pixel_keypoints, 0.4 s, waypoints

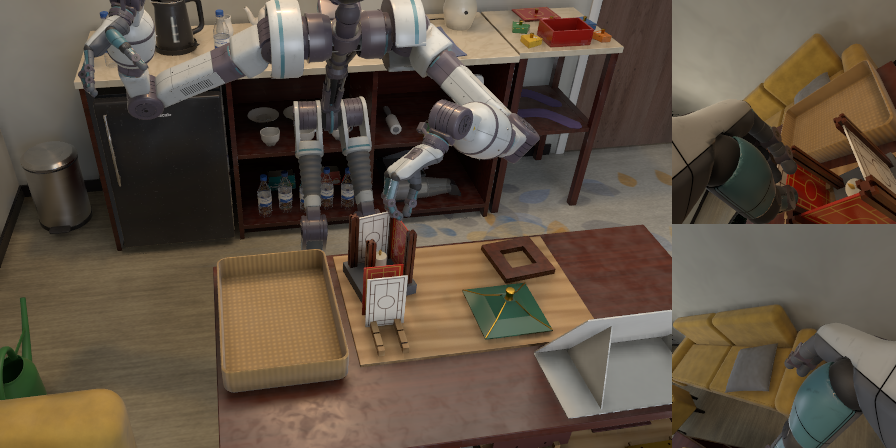R -566 -382 1735, 44 88 -19, -90 43 -10, 119, tips 21 -14 152, 30 130 154, 6 130 155. L 162 -33 1660, -5 94 33, 82 -15 55, 13, tips 22 -41 153, 34 -75 155, 9 -75 154. Base. Camera 2015, 1 -79 -61

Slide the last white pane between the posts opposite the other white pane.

R264221500t500500500 L578429460565492474557498465t499501500i500501500m500500500 B500500500
